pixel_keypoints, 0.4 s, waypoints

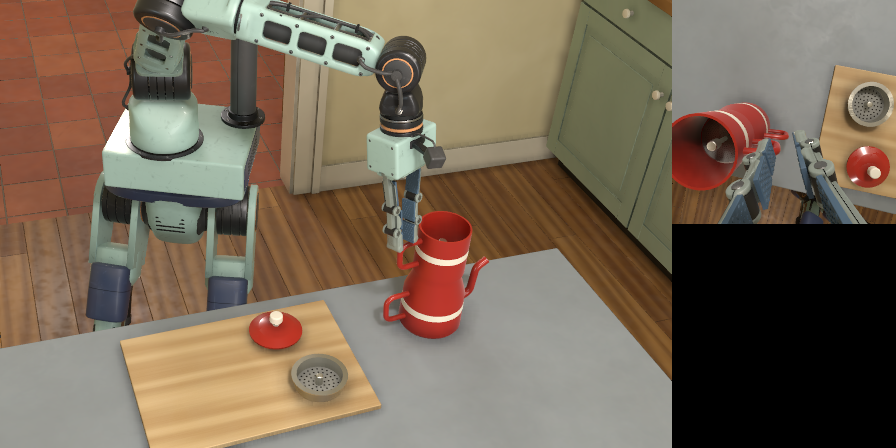R 104 15 1452, 4 86 51, -68 40 -62, 24. Camera 1094, 7 -80 -59

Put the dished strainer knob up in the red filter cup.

R494521511514620496487634500
